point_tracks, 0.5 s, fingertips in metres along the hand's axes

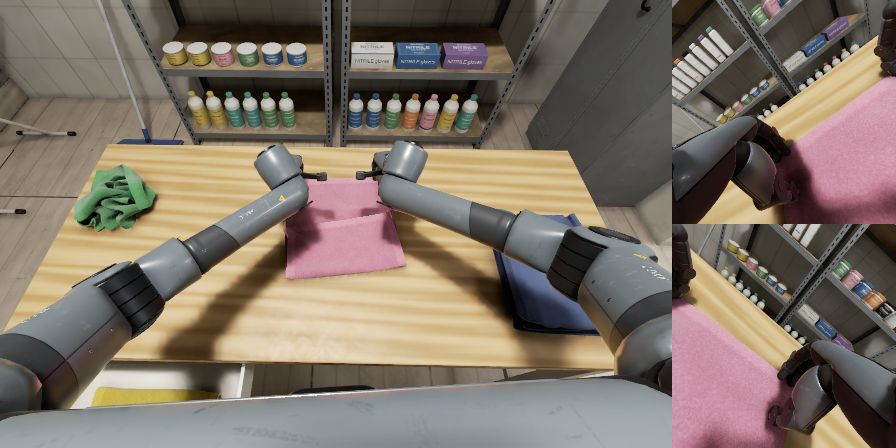R 118 -107 855, 0 54 84, -4 -84 54, 38, tips 16 19 123, 26 74 125, 6 74 124, -15 75 121. L -104 -99 850, 1 53 85, 5 85 -53, 37, tips 17 -20 123, 26 -74 125, 6 -74 125, -15 -74 121. Base. Head -3 58. Camera 1487, 0 -53 -85
0: (384.9, 150.3, 0.754)
1: (380.3, 191.5, 0.839)
2: (377.7, 174.7, 0.871)
3 thumb: (0.016, 0.019, 0.123)
4 index: (0.026, 0.074, 0.125)
5 middle: (0.006, 0.074, 0.124)
6 ring: (-0.015, 0.075, 0.121)
10: (290.1, 153.4, 0.749)
11: (295.7, 194.3, 0.835)
12: (296.0, 177.4, 0.865)
13 thumb: (0.017, -0.020, 0.123)
14 index: (0.026, -0.074, 0.125)
15 middle: (0.006, -0.074, 0.125)
16 ring: (-0.015, -0.074, 0.121)
base: (0.000, 0.000, 0.000)
head: (-0.054, 1.011)

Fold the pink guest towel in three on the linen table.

0: (384.9, 150.9, 0.756)
1: (380.2, 192.0, 0.841)
2: (377.6, 175.2, 0.873)
10: (290.2, 154.4, 0.751)
11: (295.8, 195.1, 0.837)
12: (296.0, 178.2, 0.868)
head: (-0.053, 1.009)
